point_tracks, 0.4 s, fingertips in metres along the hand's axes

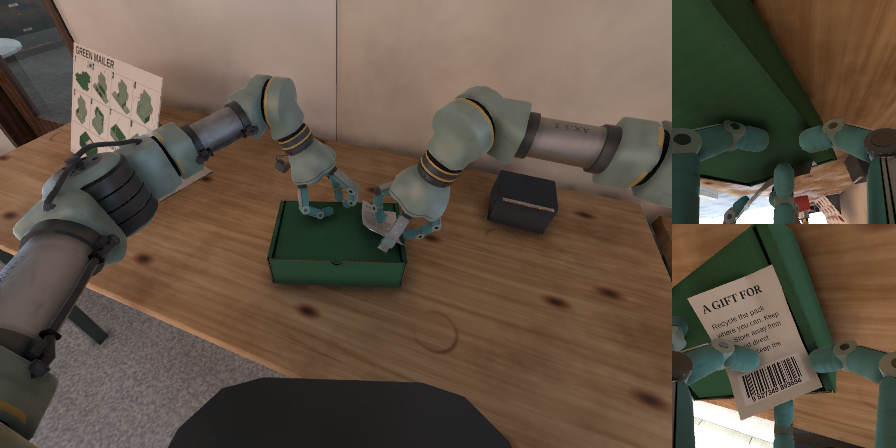R 98 18 584, -32 62 72, 51 75 -42, 46, tips 0 -31 133, 27 16 132, -27 15 133. L 8 -36 652, 48 70 53, 6 -63 77, 30, tips 0 23 133, 20 -11 133, -20 -11 132. Base. Head 2 45. Camera 522, 0 -71 -70
0: (422.9, 187.0, 0.498)
1: (378.6, 219.4, 0.598)
2: (399.6, 247.1, 0.570)
3 thumb: (0.000, -0.031, 0.133)
4 index: (0.027, 0.016, 0.132)
5 middle: (-0.027, 0.015, 0.133)
10: (308.3, 158.1, 0.588)
11: (339.8, 198.5, 0.671)
12: (338.4, 213.0, 0.633)
13 thumb: (0.000, 0.023, 0.133)
14 index: (0.020, -0.011, 0.133)
15 middle: (-0.020, -0.011, 0.132)
base: (0.000, 0.000, 0.000)
head: (0.033, 0.778)

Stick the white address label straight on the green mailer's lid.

0: (432.3, 194.7, 0.544)
1: (385.2, 224.1, 0.637)
2: (402.7, 251.2, 0.606)
4 index: (0.027, 0.015, 0.133)
5 middle: (-0.026, 0.015, 0.133)
10: (307.2, 160.9, 0.593)
11: (339.3, 199.7, 0.677)
12: (337.8, 215.6, 0.635)
13 thumb: (0.000, 0.023, 0.132)
14 index: (0.027, -0.011, 0.136)
15 middle: (-0.020, -0.011, 0.133)
head: (0.032, 0.777)
